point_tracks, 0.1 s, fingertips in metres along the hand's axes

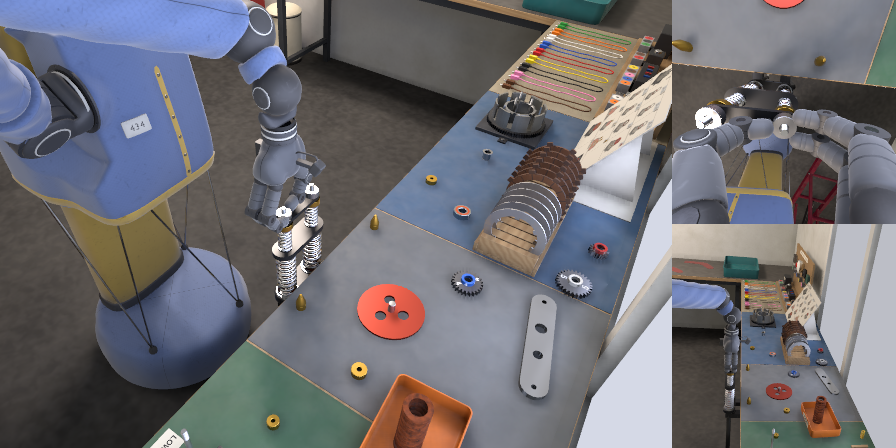R -101 -16 952, -3 73 68, -52 57 -64, 20, tips 0 -24 158, 15 19 160, -15 18 160. Base. Camera 782, 3 -73 -68
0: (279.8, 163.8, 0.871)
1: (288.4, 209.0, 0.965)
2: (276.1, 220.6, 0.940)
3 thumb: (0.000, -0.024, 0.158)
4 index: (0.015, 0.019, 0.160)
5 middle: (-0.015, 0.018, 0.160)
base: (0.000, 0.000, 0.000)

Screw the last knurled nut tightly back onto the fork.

0: (280.3, 164.1, 0.871)
1: (288.5, 212.6, 0.958)
2: (277.2, 217.3, 0.947)
3 thumb: (0.000, -0.017, 0.156)
4 index: (0.015, 0.013, 0.158)
5 middle: (-0.015, 0.012, 0.158)
